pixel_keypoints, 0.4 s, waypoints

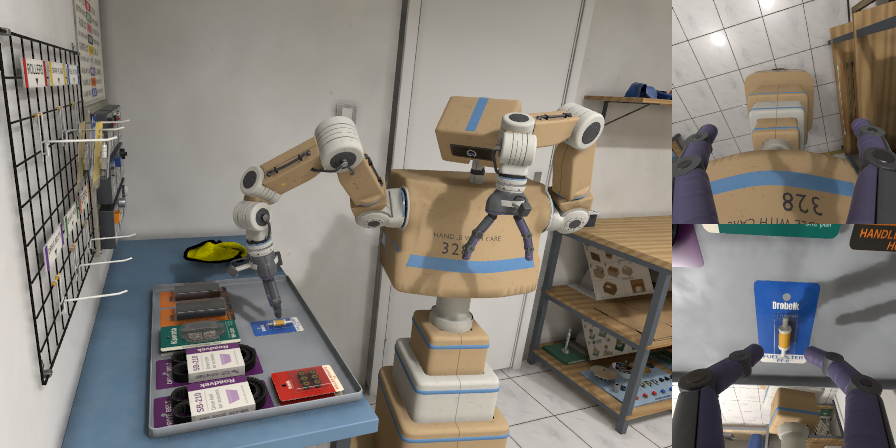R -146 198 1102, 16 92 35, -35 -28 89, 38, tips 0 -28 146, 0 27 146. L 364 68 1029, -6 96 28, -99 -2 -15, 126, tips 0 75 146, 0 -74 147. Base. Camera 566, 7 -96 -28

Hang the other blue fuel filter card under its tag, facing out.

R431572511444647508439628513t500499500i500500500 L669466500630543500690544500 B500500500
